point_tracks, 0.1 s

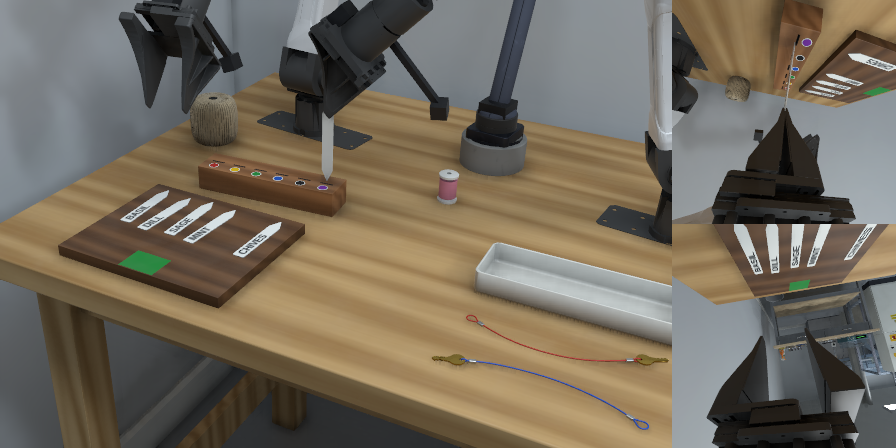R -214 -157 1095, -27 91 -30, 93 18 -31, 50. L -5 -151 1127, -67 47 58, -40 43 -81, 0. Camera 556, 2 -88 -48
0: (197.7, 21.5, 1.131)
1: (144.2, 96.8, 1.106)
2: (192.0, 104.0, 1.084)
10: (395.6, 55.9, 1.058)
11: (328.4, 111.5, 1.119)
12: (334.4, 106.6, 1.136)

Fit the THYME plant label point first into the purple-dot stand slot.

0: (197.6, 21.5, 1.131)
1: (144.2, 96.9, 1.106)
2: (192.1, 104.0, 1.084)
10: (395.3, 56.3, 1.056)
11: (328.0, 112.1, 1.117)
12: (334.0, 107.1, 1.133)
